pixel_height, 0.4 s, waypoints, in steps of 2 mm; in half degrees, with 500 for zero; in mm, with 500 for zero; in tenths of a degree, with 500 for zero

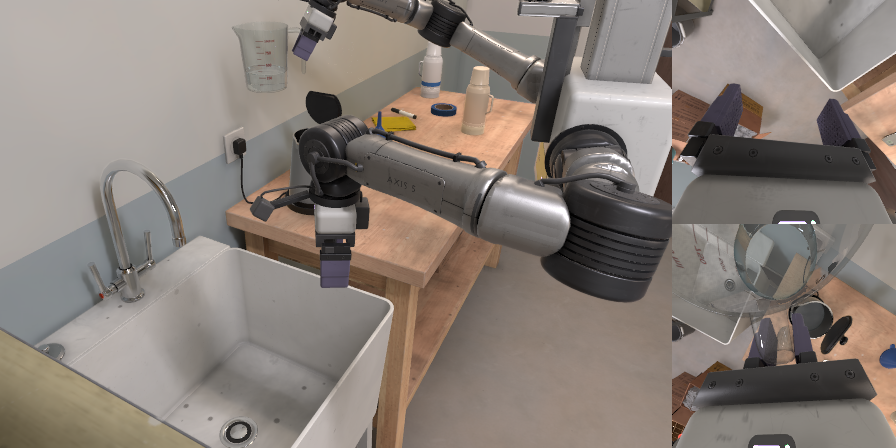R -84 271 1277, -48 88 -8, -17 0 99, 22. L -5 423 616, -3 100 3, -6 -3 100, 94. Base. Camera 1603, 0 51 86, 100 0 0

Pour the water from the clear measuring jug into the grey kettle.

R300050667500500501478 L331256590 B527618513
